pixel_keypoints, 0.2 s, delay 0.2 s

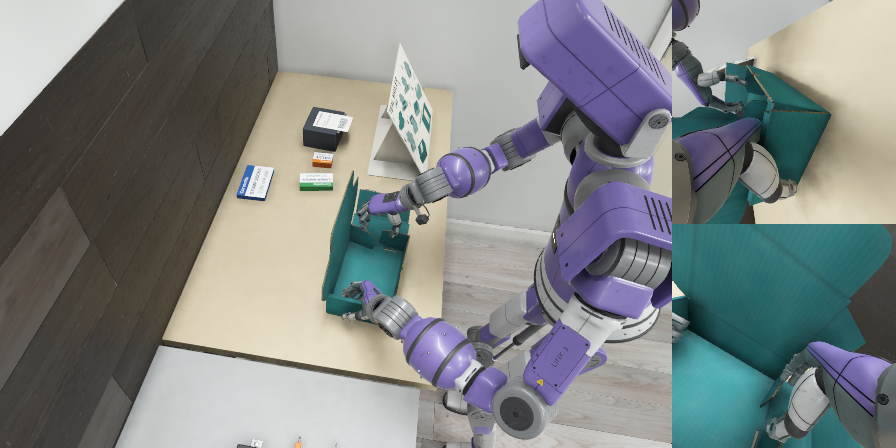R 112 16 1391, -6 64 76, -95 -28 16, 57, tips 15 11 124, 21 82 126, 4 83 125, -12 84 122. L 31 209 1288, -68 39 62, -26 66 -70, 21, tips 15 -29 125, 21 -66 126, 4 -64 125, -13 -65 122. Base. Camera 1147, 1 -65 -76

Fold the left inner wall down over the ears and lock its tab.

R547464503557516502526503504t500500500i500503500m500500500r500500500 L548605501510635503514620499t500500500i500503499m500501500r500500500 B500500500
